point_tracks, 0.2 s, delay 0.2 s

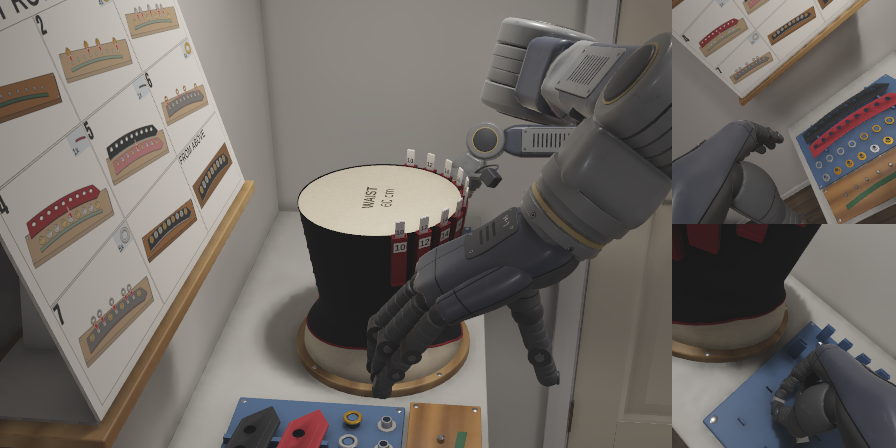R 172 72 1381, 10 95 30, -98 14 -11, 0, tips 15 38 124, 17 55 125, 6 44 71, -10 40 63, -21 40 57. L 97 106 576, 5 89 46, 99 2 -15, 96, tips 15 12 123, 21 -106 124, 4 -106 125, -13 -107 122, -28 -104 102. Base. Camera 728, -5 -89 -46
0: (427.4, 199.1, 1.345)
1: (437.2, 262.9, 1.382)
2: (426.3, 264.5, 1.380)
3: (0.015, 0.038, 0.124)
4: (0.017, 0.055, 0.125)
5: (0.006, 0.044, 0.071)
6: (-0.010, 0.040, 0.063)
7: (-0.021, 0.040, 0.057)
10: (470.1, 223.0, 0.521)
11: (545.3, 369.9, 0.568)
12: (387.0, 362.4, 0.585)
13: (0.015, 0.012, 0.123)
14: (0.021, -0.106, 0.124)
15: (0.004, -0.106, 0.125)
16: (-0.013, -0.107, 0.122)
17: (-0.028, -0.104, 0.102)
base: (0.000, 0.000, 0.000)

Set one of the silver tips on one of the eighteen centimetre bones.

0: (428.3, 182.7, 1.331)
1: (437.4, 247.8, 1.367)
2: (426.0, 249.3, 1.365)
3: (0.016, 0.046, 0.122)
4: (0.018, 0.046, 0.123)
5: (0.006, 0.044, 0.067)
6: (-0.010, 0.040, 0.059)
7: (-0.021, 0.041, 0.054)
10: (470.4, 222.9, 0.521)
11: (545.5, 369.8, 0.568)
12: (387.2, 362.2, 0.585)
